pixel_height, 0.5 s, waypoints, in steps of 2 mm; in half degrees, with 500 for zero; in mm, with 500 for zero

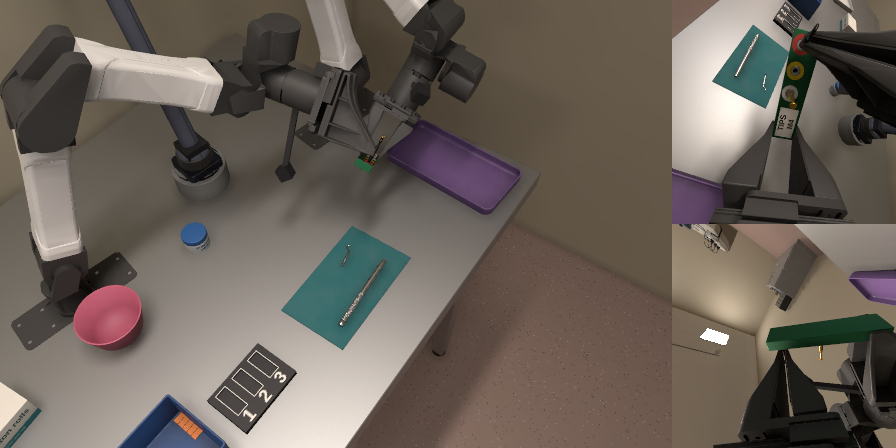R 21 609 588, 90 14 -41, 23 65 73, 4. L 30 677 647, -52 65 -55, -85 -35 40, 25. Camera 1604, -3 80 60, 100 4 0

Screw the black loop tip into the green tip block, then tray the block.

R366148496496505496515 L366149464504494504490
